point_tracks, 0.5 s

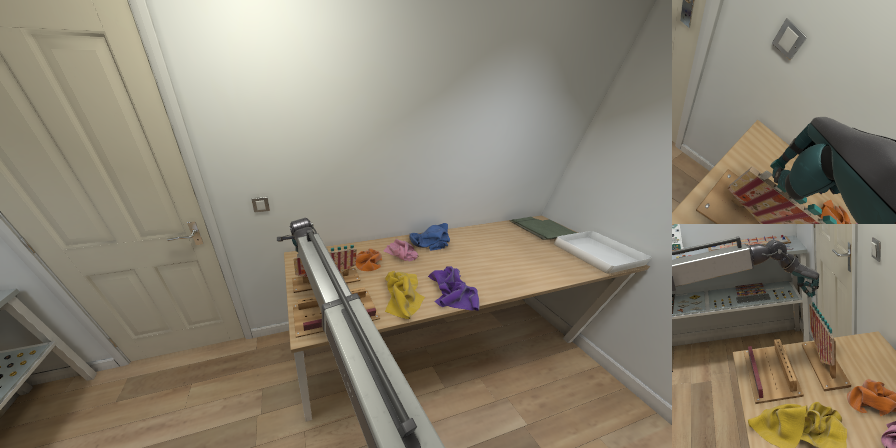R -179 118 1057, -2 82 57, -24 -56 79, 0, tips 16 43 121, 17 60 122, 7 33 70, -8 29 64, -17 31 56. Base. Camera 1694, 0 -86 -51
0: (295.0, 227.5, 0.988)
1: (297.3, 249.4, 1.049)
2: (296.8, 246.6, 1.064)
3: (0.016, 0.043, 0.121)
4: (0.017, 0.060, 0.122)
5: (0.007, 0.033, 0.070)
6: (-0.008, 0.029, 0.064)
7: (-0.017, 0.031, 0.056)
base: (0.000, 0.000, 0.000)

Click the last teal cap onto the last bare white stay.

0: (295.5, 229.0, 0.991)
1: (297.8, 250.7, 1.053)
2: (297.0, 248.0, 1.068)
3: (0.020, 0.057, 0.115)
4: (0.018, 0.049, 0.119)
7: (-0.017, 0.031, 0.057)
